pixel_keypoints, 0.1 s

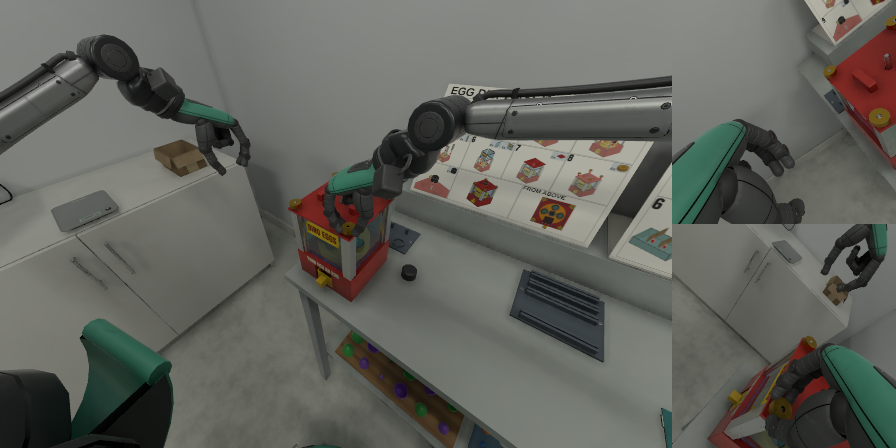R 21 5 427, 2 73 68, -86 -34 39, 16, tips 16 31 124, 24 60 125, 6 65 125, -10 43 56, -22 41 51. L -218 -125 503, 6 76 65, -63 53 -56, 31, tips 15 -24 125, 24 -70 125, 6 -70 125, -10 -41 66, -22 -39 59. Base. Head 25 34. Camera 1308, -5 -76 -65

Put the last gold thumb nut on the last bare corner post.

R511412508514507508506497504t500515496i499495499m500489496r500500500l500500500 L372316502386416505405403498t500500500i500500500r500500500l501500500 B500500500 E499500
